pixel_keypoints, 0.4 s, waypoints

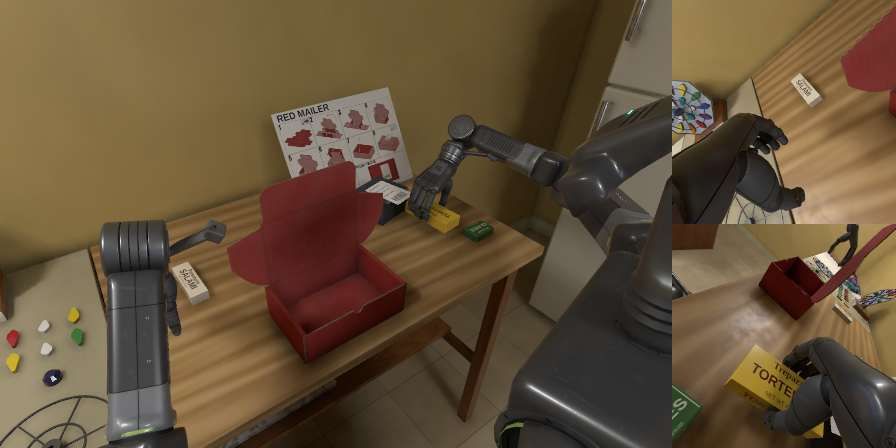R 254 -30 1077, -4 85 53, -74 33 -58, 52, tips 16 10 125, 20 77 126, 4 77 125, -13 77 122, -28 90 109. L -277 149 676, 6 85 52, 57 40 -72, 61, tips 15 -9 125, 21 -84 125, 4 -85 125, -13 -86 121, -28 -88 109. Base. Camera 1496, -2 -82 -57

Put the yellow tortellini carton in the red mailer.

R605417486603476483591485491t500518498i500490499m500494499r500497500l500500500 L312545500340652503326614498t500500500i500500500m500500500r500500500l500500500 B500500500
